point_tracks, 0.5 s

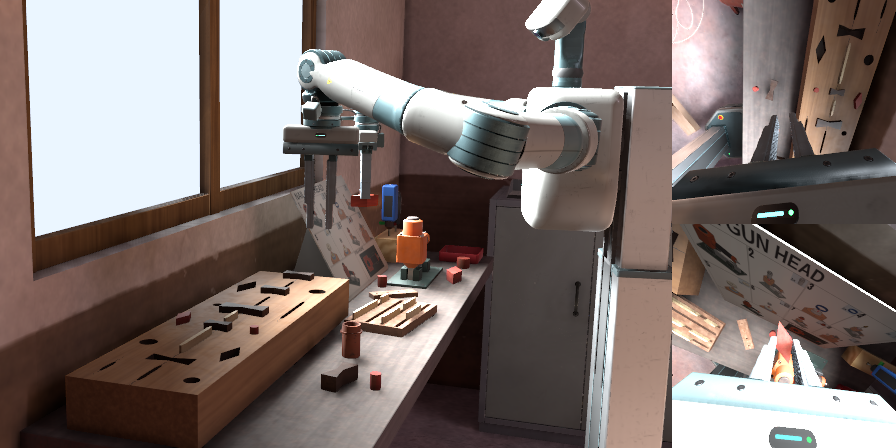R 76 -81 2181, -2 98 18, -2 -18 98, 28. L -29 -5 1458, -3 99 17, -100 -3 4, 21. Base. Camera 528, 2 -99 -17
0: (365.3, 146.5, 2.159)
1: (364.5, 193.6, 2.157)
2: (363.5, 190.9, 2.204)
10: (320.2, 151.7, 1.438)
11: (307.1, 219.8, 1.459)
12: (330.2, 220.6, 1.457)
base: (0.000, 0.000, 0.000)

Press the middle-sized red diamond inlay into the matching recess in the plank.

0: (376.0, 170.9, 2.066)
1: (375.4, 219.2, 2.077)
2: (373.5, 217.9, 2.096)
10: (320.0, 151.7, 1.437)
11: (306.9, 219.8, 1.458)
12: (330.0, 220.6, 1.457)
